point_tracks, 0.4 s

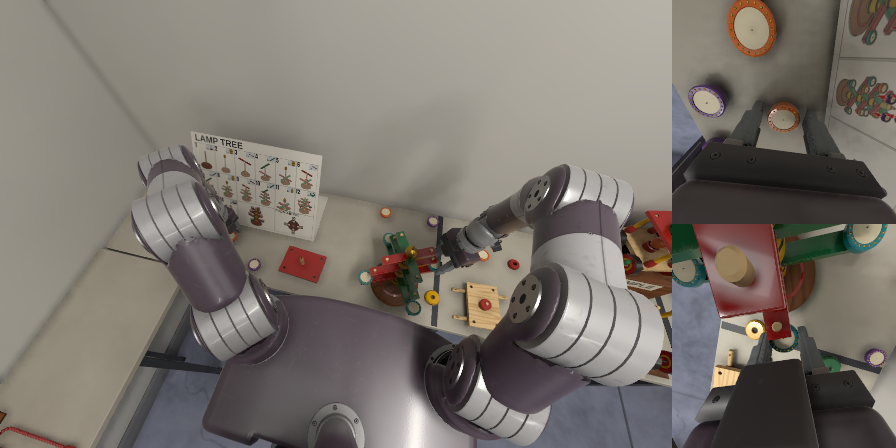R 292 114 803, -33 54 78, -22 -84 49, 39. L -360 43 956, 0 51 86, 48 -76 44, 56. Base. Camera 863, 0 -50 -86
0: (465.2, 242.4, 0.710)
1: (440.4, 272.0, 0.789)
2: (432.2, 253.2, 0.818)
10: (217.2, 217.2, 0.852)
11: (237.1, 227.1, 0.973)
12: (222.6, 244.4, 0.939)
base: (0.000, 0.000, 0.000)

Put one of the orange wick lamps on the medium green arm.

0: (465.0, 242.7, 0.710)
1: (439.6, 271.0, 0.791)
2: (432.6, 254.8, 0.816)
10: (217.0, 217.3, 0.851)
11: (234.6, 230.0, 0.966)
12: (224.9, 241.6, 0.944)
